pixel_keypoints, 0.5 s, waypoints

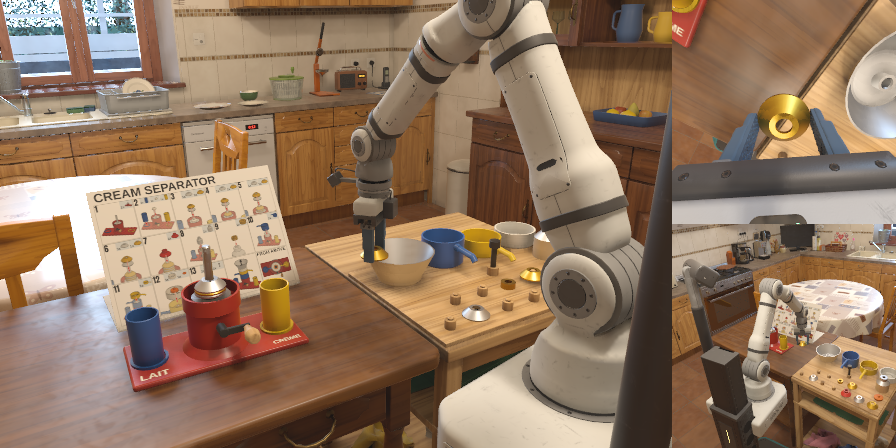R 79 55 1137, 3 94 34, 40 -32 86, 56. Base. Camera 582, -3 -94 -33

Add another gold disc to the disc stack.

R446428423441527427457509425
